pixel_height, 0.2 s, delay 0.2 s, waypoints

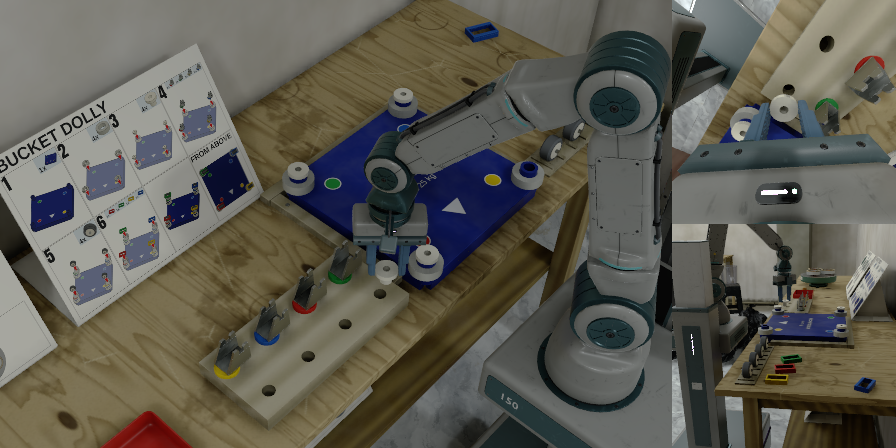R 91 1109 973, 1 100 0, -100 1 0, 37. Base. Camera 1200, 1 72 69, 100 -1 0

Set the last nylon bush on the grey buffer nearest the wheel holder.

R425217135499523494486 B500500500
